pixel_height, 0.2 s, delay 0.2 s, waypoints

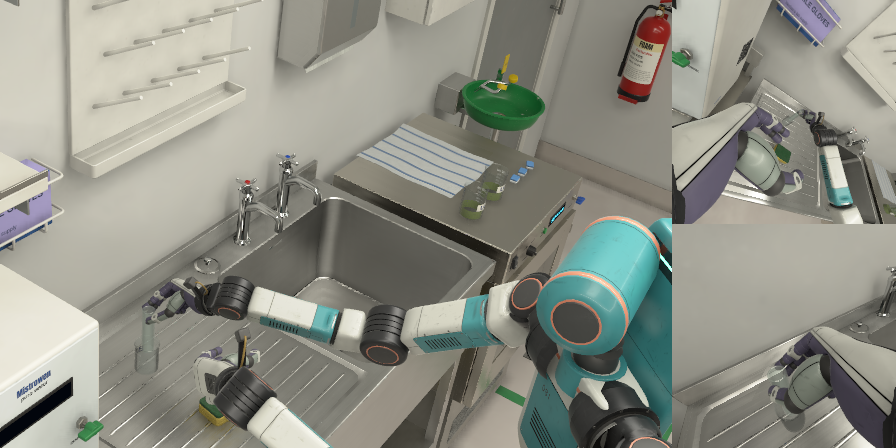R -215 1354 1613, -74 65 -18, -23 1 97, 21, tips 15 27 123, 23 63 123, 6 63 123, -7 28 64, -17 30 57. L -21 1114 1237, 38 34 86, 89 -40 -23, 52, tips 15 -14 122, 24 -81 123, 6 -81 123, -8 -31 78, -18 -32 70. Camera 1511, 8 55 83, 99 -13 0

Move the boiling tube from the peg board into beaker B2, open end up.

R150321128500501499485t501517495i499494499m500489495r500500498l501500501 L234355397500500500501t500500500i500500500r500500500l500500500
